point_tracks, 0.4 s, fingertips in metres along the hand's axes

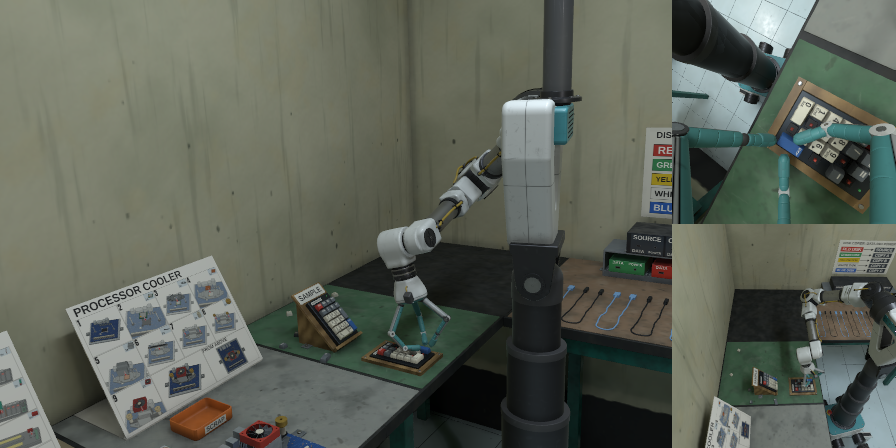R 231 328 1576, 28 96 7, -75 18 63, 24, tips 0 -18 168, 17 10 168, -15 9 168. Base. Camera 724, -6 -97 -24
0: (413.8, 308.3, 1.568)
1: (434.4, 353.2, 1.562)
2: (419.5, 354.0, 1.590)
3 thumb: (0.000, -0.018, 0.168)
4 index: (0.017, 0.010, 0.168)
5 middle: (-0.015, 0.009, 0.168)
base: (0.000, 0.000, 0.000)

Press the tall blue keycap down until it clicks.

0: (422.7, 308.9, 1.550)
1: (431.7, 355.4, 1.567)
2: (416.5, 351.6, 1.592)
4 index: (0.015, 0.009, 0.167)
